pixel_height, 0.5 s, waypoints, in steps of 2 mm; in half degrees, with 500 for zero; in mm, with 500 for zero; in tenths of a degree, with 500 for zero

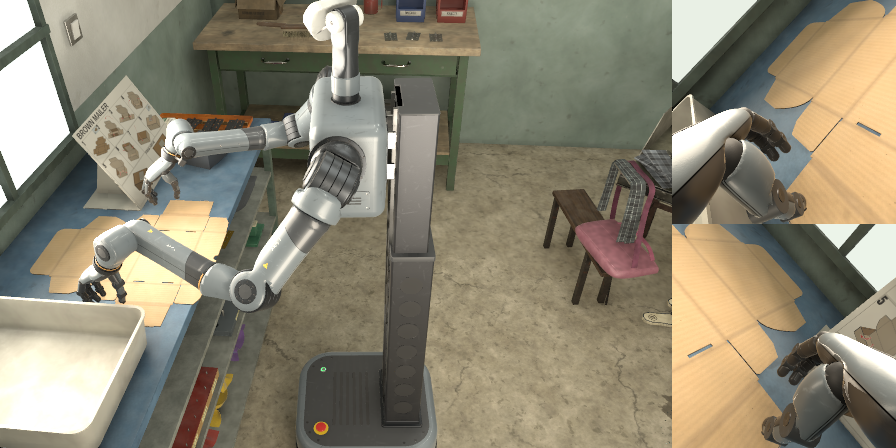R -557 1093 1574, 11 99 2, -98 11 -17, 51, tips 17 13 123, 27 80 124, 6 81 124, -16 81 121. L -599 1088 1131, 10 99 -3, 93 -10 -35, 51, tips 17 -13 123, 27 -81 125, 6 -81 125, -16 -81 121. Base. Camera 1981, -1 61 79, 100 2 0

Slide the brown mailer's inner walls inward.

R166201434500500501499t500500500i500500500m500500500r500500500 L112302435500500501501t500500500i500500500r500500500 B500500500
